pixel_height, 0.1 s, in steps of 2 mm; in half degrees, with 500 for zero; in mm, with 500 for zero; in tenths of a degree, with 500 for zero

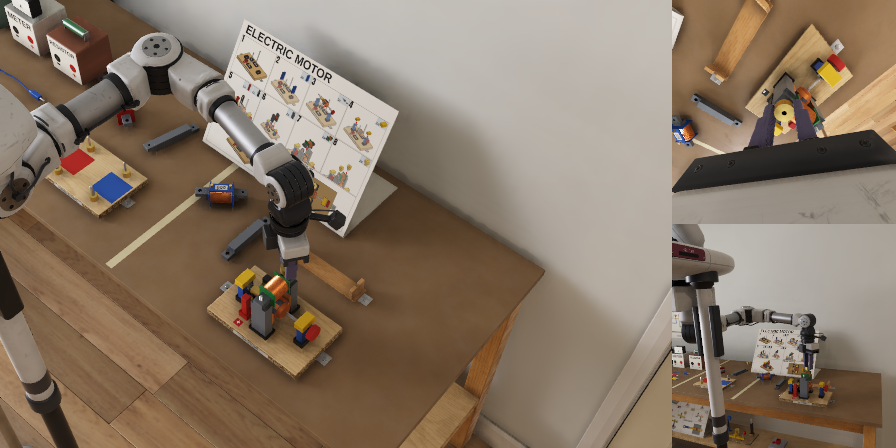R -20 1327 982, 0 100 -1, 27 -1 -96, 26. Base. Camera 2277, 4 77 63, 100 -5 0

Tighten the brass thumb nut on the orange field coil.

R287265475501564500474 B500500500
